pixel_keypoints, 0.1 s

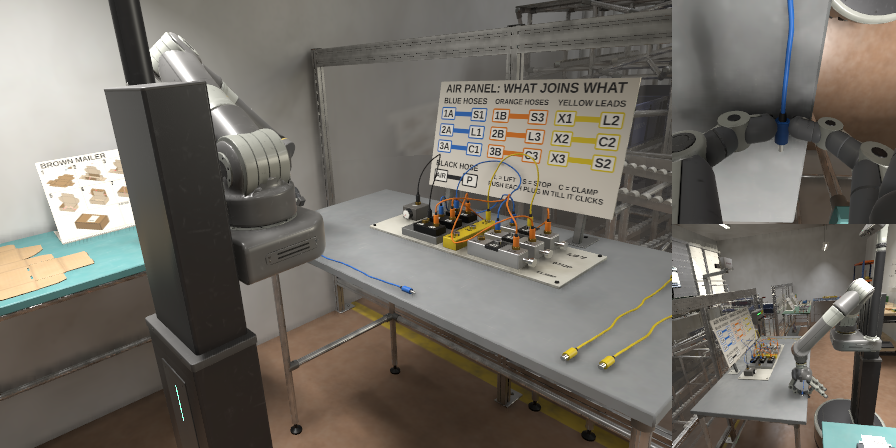R -149 48 1495, 7 95 32, -78 25 -57, 9, tips 0 -19 158, 30 123 158, 0 14 161, -30 125 157. Base. Camera 521, -8 -94 -32

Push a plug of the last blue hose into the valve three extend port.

R447466500454521498448523502t500512492i500496504m500479485r500494505 B500500500
